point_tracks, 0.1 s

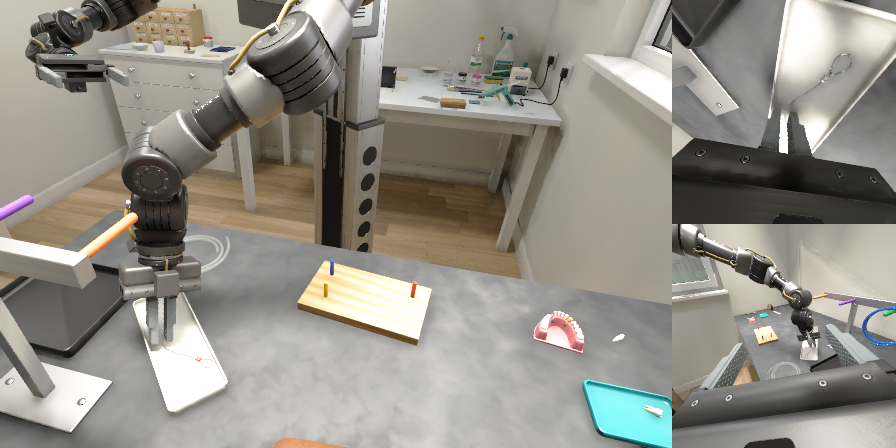R -480 -283 772, 74 44 -50, -65 28 -71, 110. L -281 177 630, -7 98 17, 80 -4 60, 11. Camera 527, 3 -83 -55
0: (67.0, 64.9, 0.832)
1: (125.2, 78.8, 0.818)
2: (53.2, 80.0, 0.725)
10: (160.0, 260.8, 0.610)
11: (170.3, 331.0, 0.639)
12: (149.7, 335.0, 0.620)

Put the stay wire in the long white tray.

0: (67.1, 64.7, 0.832)
1: (125.3, 78.7, 0.818)
2: (53.3, 79.9, 0.725)
10: (160.1, 260.8, 0.610)
11: (169.4, 331.2, 0.638)
12: (150.7, 334.8, 0.621)
